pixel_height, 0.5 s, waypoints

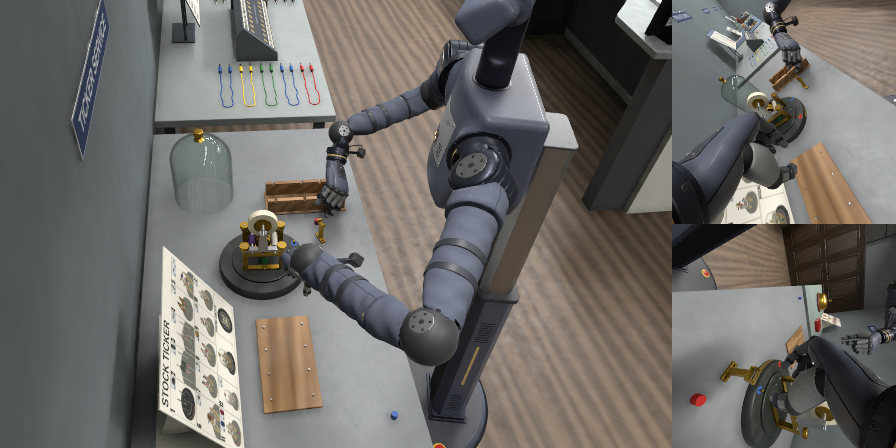R 55 1182 1270, -51 82 -27, 48 0 -88, 24, tips 15 20 125, 15 74 125, 7 44 74, -10 40 66, -21 40 59. L 12 1069 887, -1 100 0, 16 0 -99, 15, tips 15 -25 124, 15 -68 126, 6 -43 74, -10 -40 66, -21 -39 60. Base. Camera 1311, 5 70 71, 100 -8 0

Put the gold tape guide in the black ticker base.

R322221071500500500499t500500500i500499500m500499500r500500500l500500500 L304283242500500500499t500500500i500500500m500500500r500500500l500500500 B500500500
